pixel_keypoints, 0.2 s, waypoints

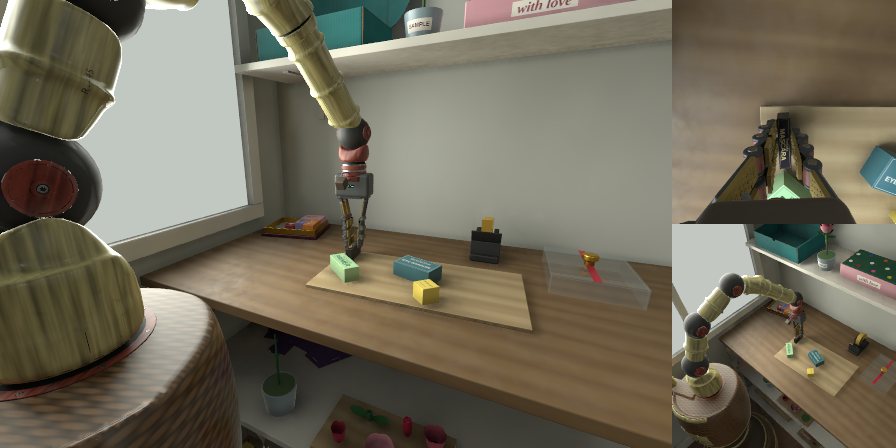R 51 43 868, 3 96 27, 92 8 -38, 17. Base. Camera 330, -2 -96 -27

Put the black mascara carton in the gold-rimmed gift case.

R516440494511506492522507496 B500500500
